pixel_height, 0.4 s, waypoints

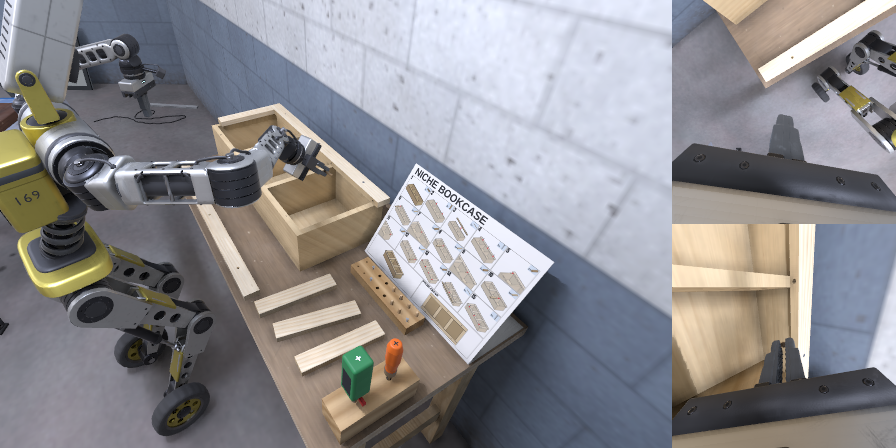R -33 614 932, 58 70 42, 48 -71 51, 6. L -631 557 1189, -1 100 0, -20 0 -98, 0. Base. Camera 810, 0 66 75, 100 -1 0

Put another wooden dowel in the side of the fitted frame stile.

R305151197469463466494 L147112253 B500500500
